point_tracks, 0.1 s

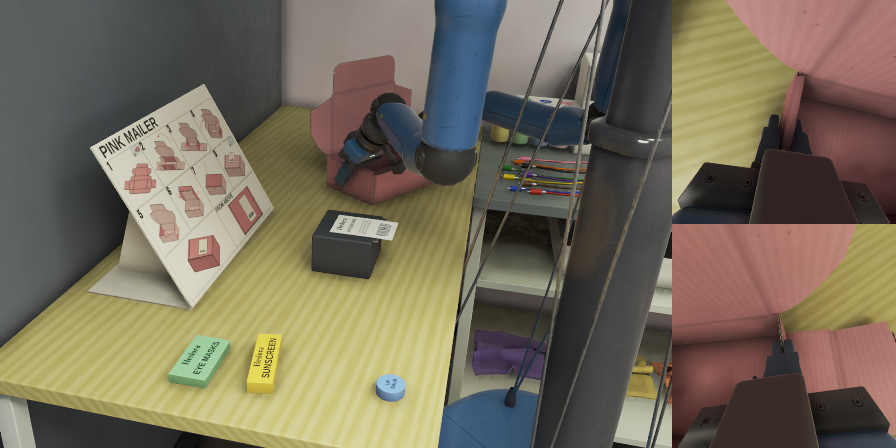R 182 -192 1712, -54 41 73, 68 -30 67, 2. L 21 -106 1574, -41 58 70, 70 -30 65, 15. Base. Camera 617, 3 -90 -43
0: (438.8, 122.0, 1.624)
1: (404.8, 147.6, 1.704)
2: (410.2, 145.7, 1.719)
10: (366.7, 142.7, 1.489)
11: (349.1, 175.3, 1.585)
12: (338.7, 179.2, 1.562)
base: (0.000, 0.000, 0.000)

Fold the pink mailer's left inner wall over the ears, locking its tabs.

0: (437.9, 122.4, 1.625)
1: (404.0, 148.3, 1.705)
2: (408.7, 146.6, 1.719)
10: (366.2, 155.7, 1.502)
11: (350.0, 187.4, 1.601)
12: (335.7, 193.0, 1.567)
base: (0.000, 0.000, -0.001)
